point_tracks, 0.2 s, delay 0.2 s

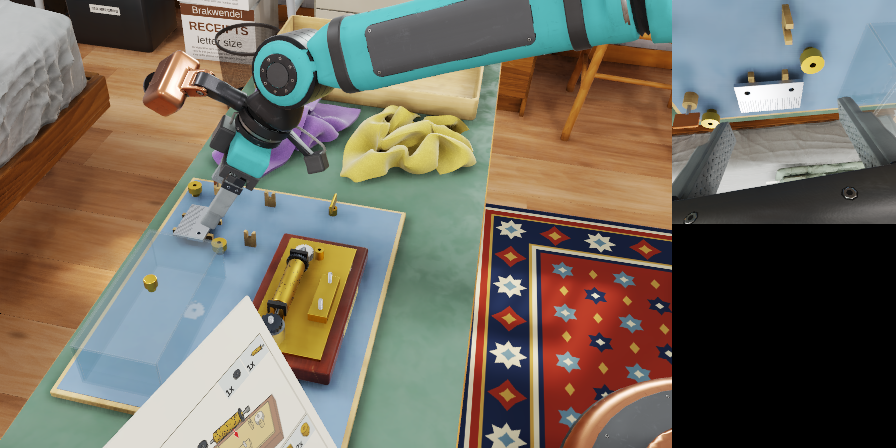R -161 -38 934, -52 65 56, -2 64 -76, 86. Camera 662, 2 -76 -65
0: (256.2, 131.0, 0.867)
1: (221.3, 171.9, 0.975)
2: (209.6, 220.1, 0.894)

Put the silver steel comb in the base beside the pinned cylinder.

0: (247.8, 147.7, 0.880)
1: (218.2, 177.3, 0.995)
2: (189.5, 223.2, 0.915)
